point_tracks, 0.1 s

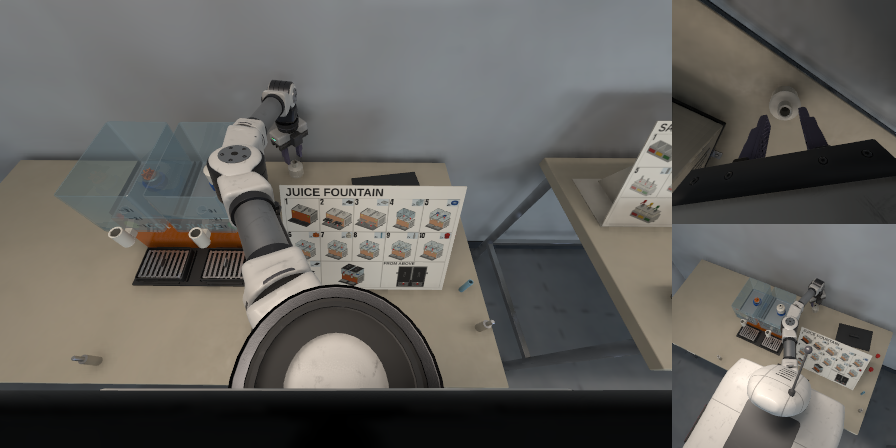R -144 -227 903, 0 53 85, 71 -59 38, 41. Base. Head 0 58. Camera 726, 0 -53 -85
0: (287.1, 125.9, 0.801)
1: (285.3, 160.3, 0.891)
2: (299.2, 151.3, 0.914)
base: (0.000, 0.000, 0.000)
head: (0.000, 1.011)

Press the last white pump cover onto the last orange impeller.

0: (288.4, 132.3, 0.823)
1: (286.5, 165.2, 0.913)
2: (300.0, 156.3, 0.936)
head: (0.000, 1.010)
